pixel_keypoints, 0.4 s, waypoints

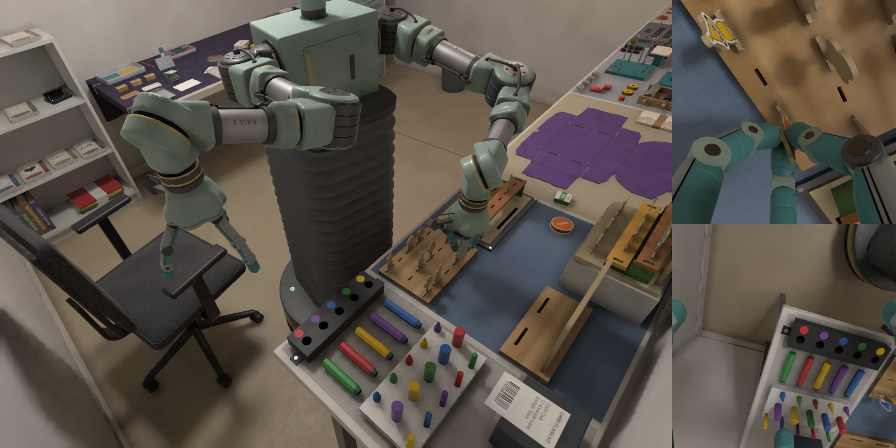R -208 46 670, 9 72 69, 84 -42 34, 142, tips 0 -82 147, 71 41 147, -71 41 147. L 301 62 944, 5 70 71, -71 -48 52, 5, tips 0 11 147, 8 -6 147, -8 -6 148. Base. Camera 781, -9 -72 -68

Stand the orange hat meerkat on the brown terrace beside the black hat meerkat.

R356457500333569500422507500i500500500 L632483500619533498626539502t500484491i480512485m520513485 B500499500
